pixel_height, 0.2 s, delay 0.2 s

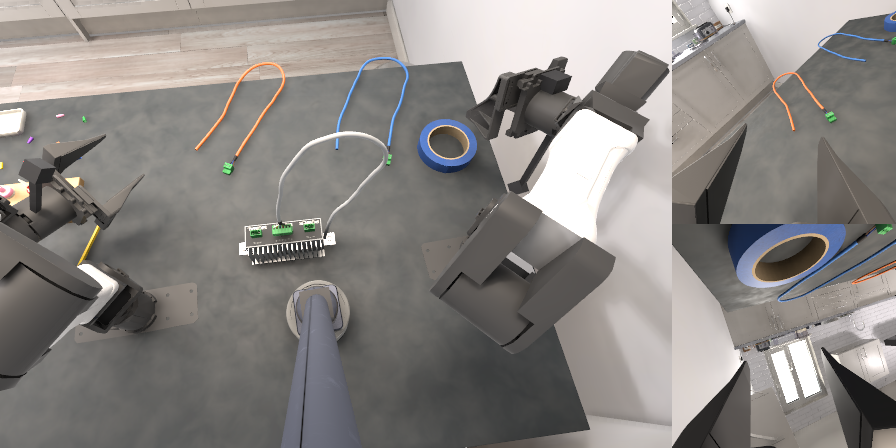R 264 499 428, -44 38 82, -90 -12 -43, 75. L -335 476 312, 48 32 82, 61 55 -57, 75. Camera 621, 0 92 40, 100 0 0

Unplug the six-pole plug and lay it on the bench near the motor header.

L147159155525545545500
